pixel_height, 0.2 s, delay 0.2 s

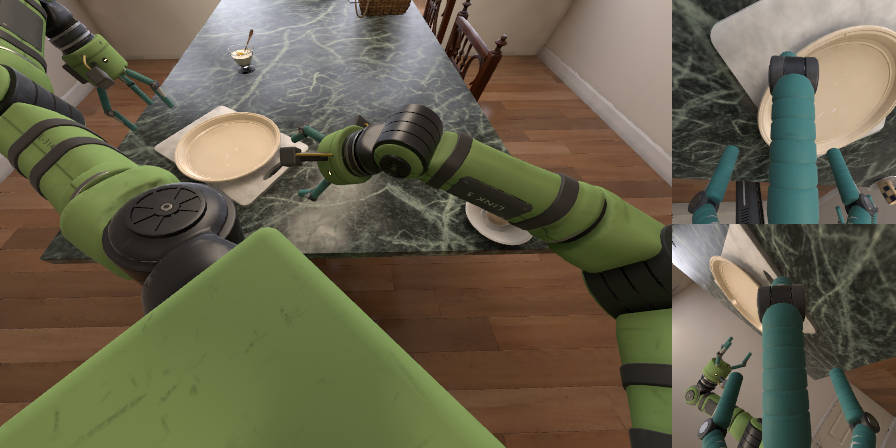R -50 322 327, -58 65 50, 49 76 -42, 102. L -446 330 513, 27 96 3, 45 -15 88, 102. Camera 453, 0 86 52, 100 0 0

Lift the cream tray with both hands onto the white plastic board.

done
